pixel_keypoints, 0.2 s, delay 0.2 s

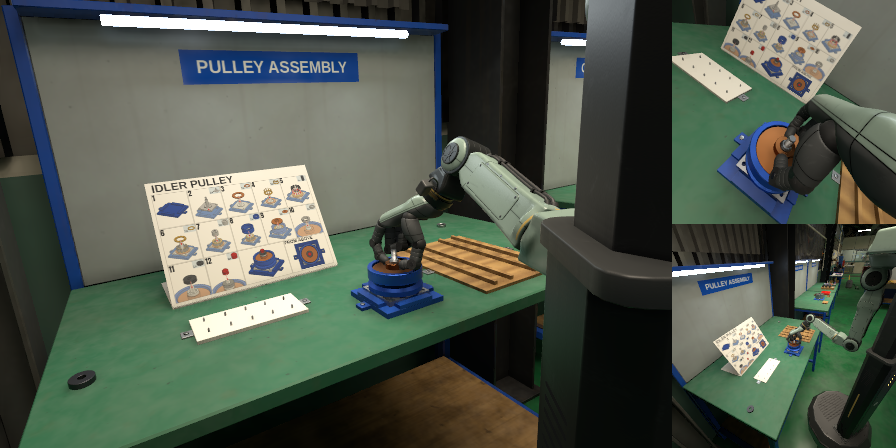R 122 92 834, -10 99 11, -64 -15 76, 17, tips 23 31 129, 23 80 131, 8 54 75, -13 51 67. Base. Camera 352, -7 -97 -23

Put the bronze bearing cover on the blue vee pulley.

R563480500562567503551562497t500499500i500500501m500499501r500499501 B500500500
